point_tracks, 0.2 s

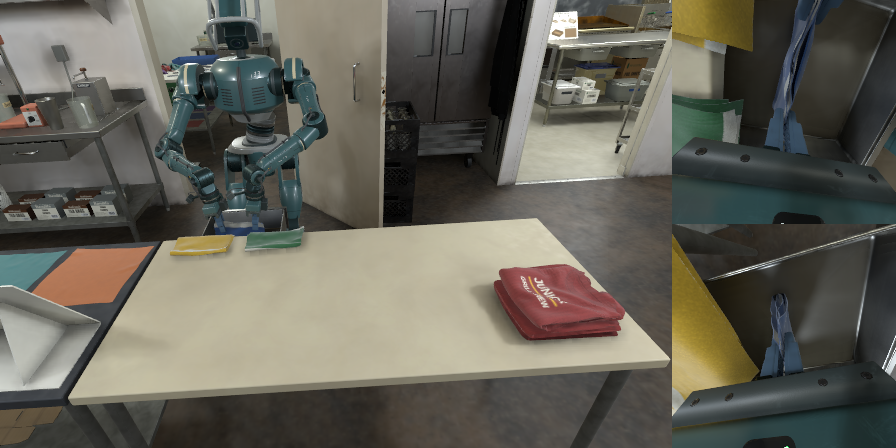R -420 16 1403, 18 84 52, -3 -52 85, 4. L -299 7 1399, -9 84 53, -3 -54 84, 4. Base. Camera 1524, -5 -85 -53
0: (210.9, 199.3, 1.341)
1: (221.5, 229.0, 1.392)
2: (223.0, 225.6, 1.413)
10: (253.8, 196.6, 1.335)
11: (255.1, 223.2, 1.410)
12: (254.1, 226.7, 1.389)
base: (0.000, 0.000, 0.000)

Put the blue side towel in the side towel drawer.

0: (212.7, 200.4, 1.361)
1: (223.2, 229.3, 1.415)
2: (224.4, 226.5, 1.432)
10: (255.2, 197.7, 1.356)
11: (256.4, 224.1, 1.428)
12: (255.6, 227.0, 1.412)
